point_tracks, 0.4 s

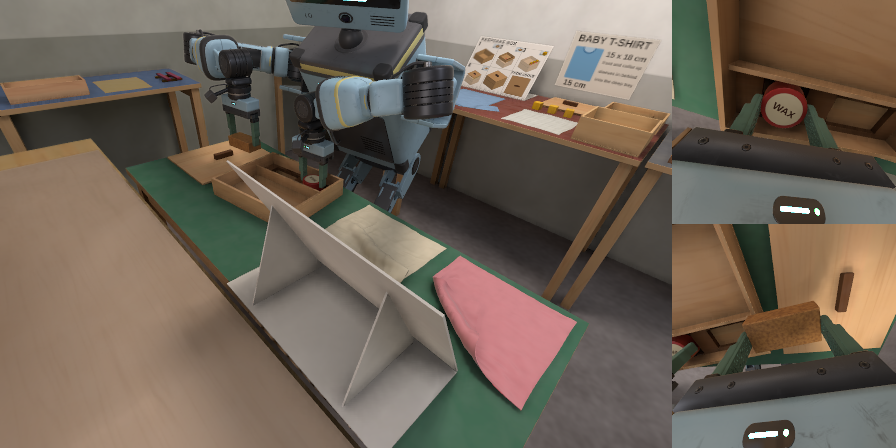R -281 -266 1026, -5 81 58, -80 -38 47, 92. L -66 -129 970, -3 81 59, -80 -37 46, 58. Base. Camera 1286, 5 -81 -58
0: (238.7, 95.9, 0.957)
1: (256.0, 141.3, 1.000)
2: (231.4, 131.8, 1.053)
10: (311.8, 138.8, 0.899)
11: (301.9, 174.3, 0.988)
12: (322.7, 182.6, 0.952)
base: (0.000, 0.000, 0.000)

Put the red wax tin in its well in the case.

0: (238.7, 96.0, 0.957)
1: (255.4, 141.1, 1.001)
2: (231.9, 132.0, 1.052)
10: (313.3, 141.8, 0.905)
11: (303.5, 177.1, 0.992)
12: (323.0, 185.1, 0.958)
